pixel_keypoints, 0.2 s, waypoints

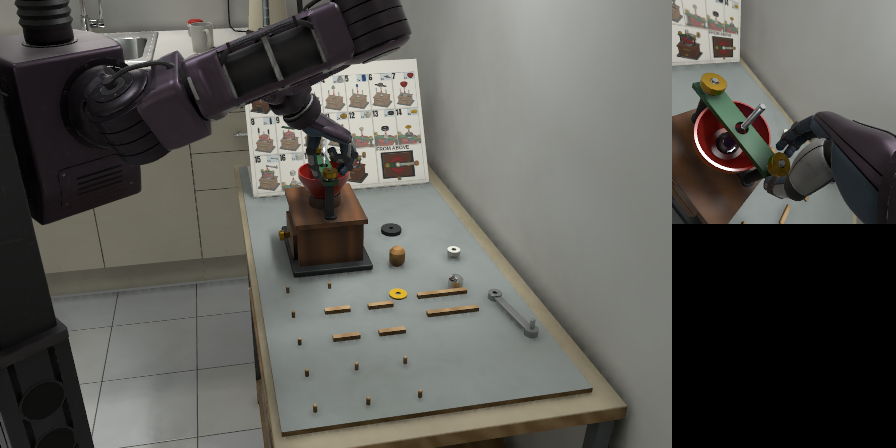R -11 -94 1155, 0 89 46, 91 -19 36, 32, tips 12 17 105, 20 62 105, 5 61 105, -8 34 55, -18 33 50. Base. Camera 656, 0 -89 -46

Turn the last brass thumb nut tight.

R492320499481421500505415498t500499500i500500500m500500500r500500500l500500499
